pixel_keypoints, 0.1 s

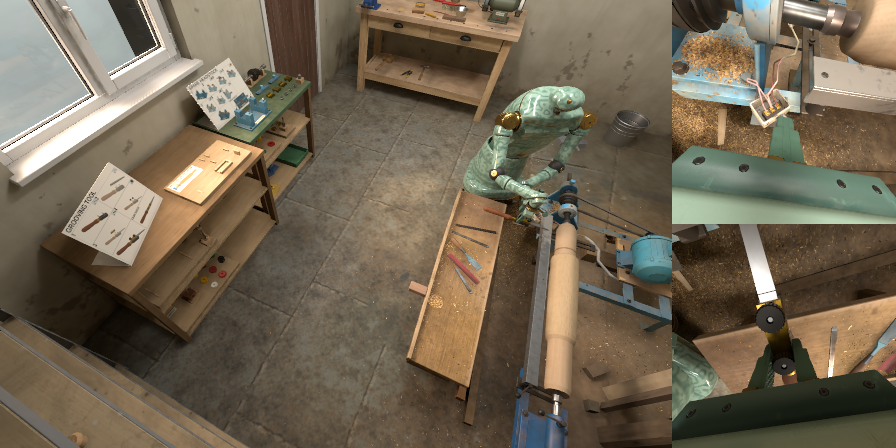R 1155 -30 2011, -10 55 83, -43 72 -54, 24. L 1347 -93 2153, 62 71 35, -51 69 -51, 0. Base. Camera 2059, 0 -60 -80

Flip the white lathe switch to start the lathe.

R694477499682492496682495502 L692465505697486505698483505 B500500500
